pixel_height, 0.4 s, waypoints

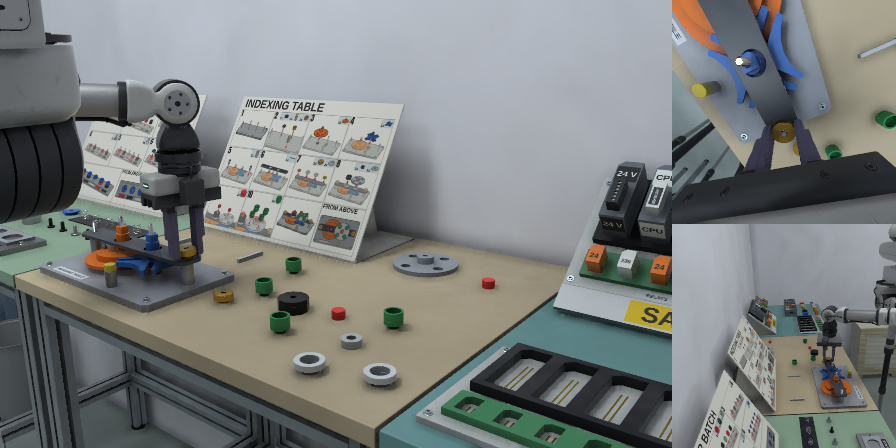R -237 298 979, 0 100 -1, 76 0 65, 29. Base. Camera 368, 0 26 97, 100 2 0

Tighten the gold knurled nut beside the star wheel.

R185247070500607500493 B500500500
